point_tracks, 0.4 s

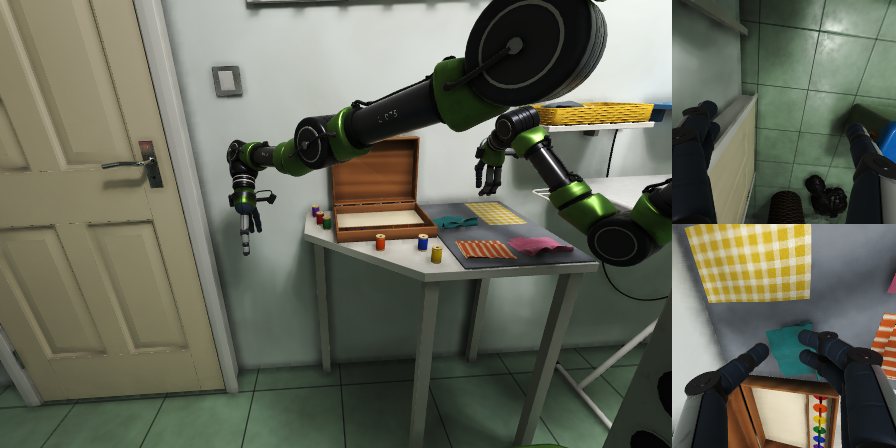R 454 -114 984, 2 80 60, 5 60 -80, 30, tips 0 -24 146, 12 23 146, -12 23 147. L -245 41 914, 4 92 38, 7 38 -92, 126, tips 0 75 145, 12 -74 147, -12 -74 147. Base. Camera 1200, -4 -92 -39
0: (492.0, 150.1, 0.912)
1: (478.1, 182.5, 1.004)
2: (484.8, 190.5, 0.964)
3: (0.000, -0.024, 0.146)
4: (0.012, 0.023, 0.146)
5: (-0.012, 0.023, 0.147)
10: (243.9, 197.6, 0.868)
11: (245.3, 248.9, 0.846)
12: (254.4, 227.3, 0.981)
13: (0.000, 0.075, 0.145)
14: (0.012, -0.074, 0.147)
15: (-0.012, -0.074, 0.147)
base: (0.000, 0.000, 0.000)

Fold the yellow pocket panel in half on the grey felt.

0: (494.8, 150.2, 0.937)
1: (482.0, 183.2, 1.024)
2: (488.8, 190.2, 0.982)
3: (0.000, -0.024, 0.145)
5: (-0.012, 0.023, 0.146)
10: (244.0, 197.6, 0.867)
11: (245.4, 248.8, 0.846)
12: (254.5, 227.3, 0.981)
